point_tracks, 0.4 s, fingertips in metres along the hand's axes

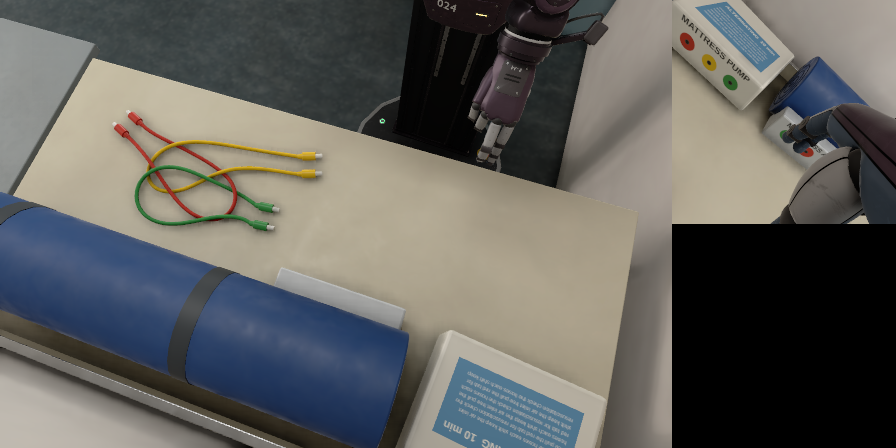R 236 -140 690, 5 31 95, -37 89 -27, 81, tips 13 -11 103, 20 89 104, 5 90 105, -8 34 55, -18 33 50. Base. Camera 898, -5 -31 -95
0: (521.9, 79.8, 0.576)
1: (504.5, 100.4, 0.704)
2: (485.5, 157.4, 0.677)
3 thumb: (0.013, -0.011, 0.103)
4 index: (0.020, 0.089, 0.104)
5 middle: (0.005, 0.090, 0.105)
6 ring: (-0.008, 0.034, 0.055)
7 little: (-0.018, 0.033, 0.050)
base: (0.000, 0.000, 0.000)

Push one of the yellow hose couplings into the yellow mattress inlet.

0: (480.9, 95.3, 0.594)
1: (470.6, 120.0, 0.718)
2: (456.8, 163.6, 0.696)
3 thumb: (0.013, 0.006, 0.105)
4 index: (0.020, 0.072, 0.105)
5 middle: (0.005, 0.075, 0.105)
6 ring: (-0.008, 0.033, 0.056)
7 little: (-0.018, 0.033, 0.051)
